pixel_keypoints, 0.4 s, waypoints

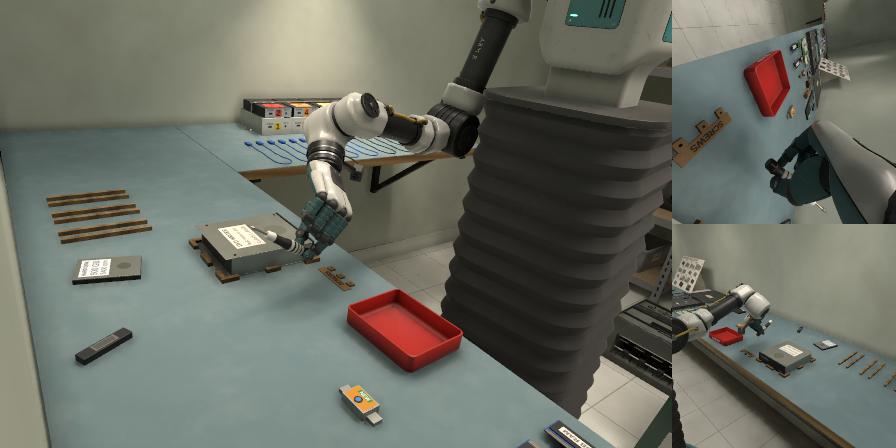R -50 38 770, -56 83 -6, 61 36 -70, 5, tips 15 32 125, 16 61 126, 6 43 72, -10 40 64, -21 39 58. Base. Camera 1226, 9 -91 -40

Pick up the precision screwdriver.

R500455491473552527480560532t501504499i500496499m500500500r500500500l500500500 B500500500
